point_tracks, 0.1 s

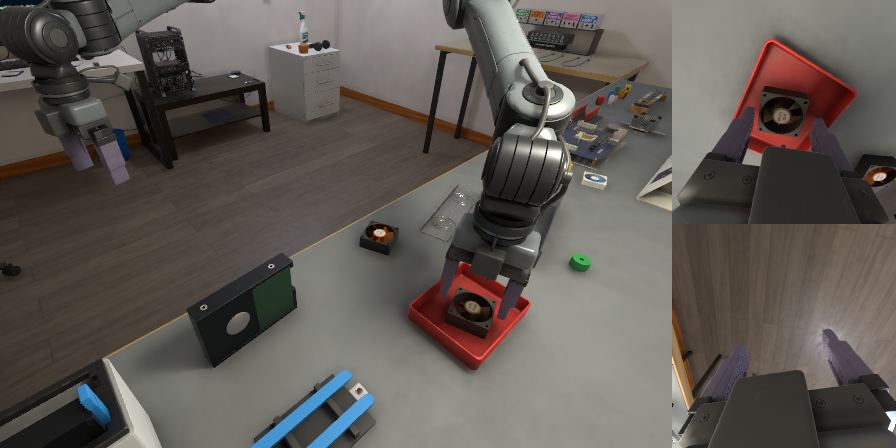R -417 -98 609, -1 80 61, -88 -30 38, 94. L 204 105 506, -1 80 60, -86 -31 41, 72. Base. Camera 439, 1 -80 -61
0: (67.5, 98.9, 0.536)
1: (119.6, 175.6, 0.587)
2: (79.9, 160.3, 0.630)
10: (497.3, 230.7, 0.433)
11: (442.8, 282.8, 0.524)
12: (506.9, 307.7, 0.487)
base: (0.000, 0.000, 0.000)

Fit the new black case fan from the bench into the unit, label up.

0: (67.4, 98.7, 0.536)
1: (119.5, 175.4, 0.587)
2: (79.7, 160.2, 0.630)
10: (484.3, 204.4, 0.437)
11: (432.0, 260.5, 0.528)
12: (494.9, 283.3, 0.491)
